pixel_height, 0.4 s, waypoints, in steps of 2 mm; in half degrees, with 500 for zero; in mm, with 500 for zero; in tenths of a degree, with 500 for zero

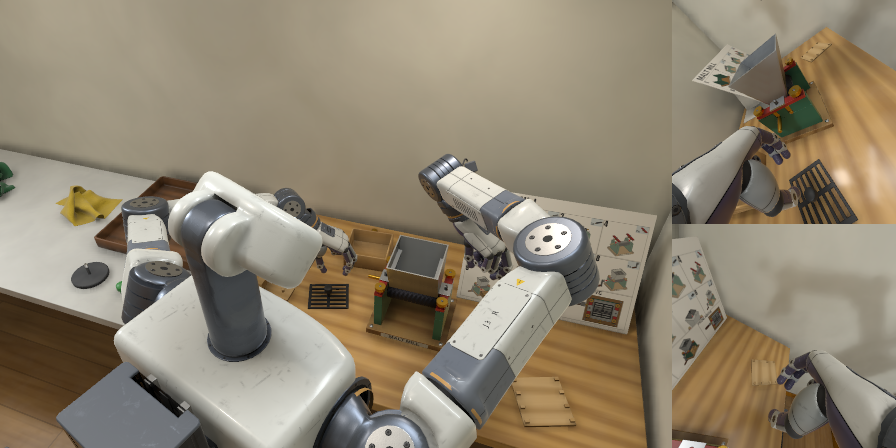R 280 754 775, 0 100 0, 83 0 -55, 35, tips 15 22 125, 24 72 125, 6 72 126, -10 41 66, -21 39 60. L -35 938 970, 0 100 0, -100 0 6, 40, tips 15 -20 124, 24 -75 125, 6 -74 125, -10 -40 66, -21 -39 59. Base. Camera 1780, -2 63 78, 100 3 0

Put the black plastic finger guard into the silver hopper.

R483266513500500500499t500500500i500500500m500500500r500500499l500500500 L327277401501496500501t500501500i500501500m500500500r500500500l500500501 B500500500
